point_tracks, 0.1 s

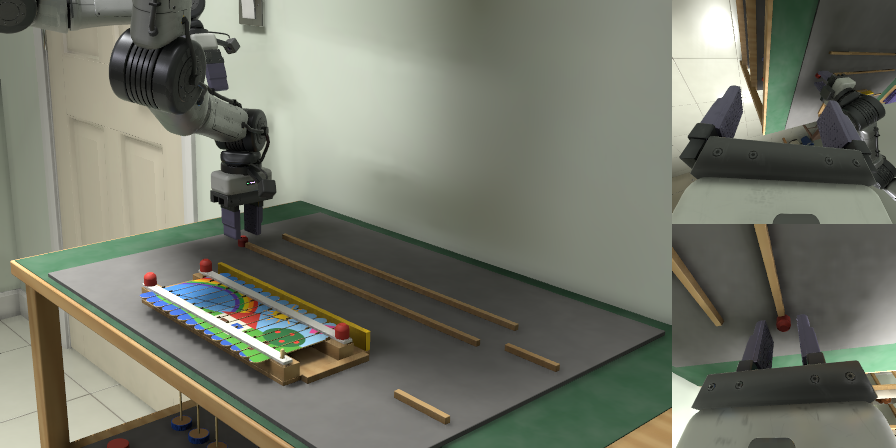R -162 7 1522, -1 96 29, -76 18 -63, 32. L -254 -255 1704, 24 97 -2, 58 -16 -80, 94. Base. Camera 492, 1 -96 -29
0: (240.3, 159.5, 1.488)
1: (253.7, 224.5, 1.539)
2: (228.9, 230.0, 1.506)
10: (189.4, 31.7, 1.707)
11: (218.1, 82.8, 1.659)
12: (190.9, 99.5, 1.749)
base: (0.000, 0.000, 0.000)

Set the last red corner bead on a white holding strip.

0: (240.6, 165.5, 1.490)
1: (254.0, 230.2, 1.542)
2: (229.2, 235.8, 1.509)
10: (189.3, 31.6, 1.707)
11: (218.0, 82.7, 1.659)
12: (190.8, 99.4, 1.750)
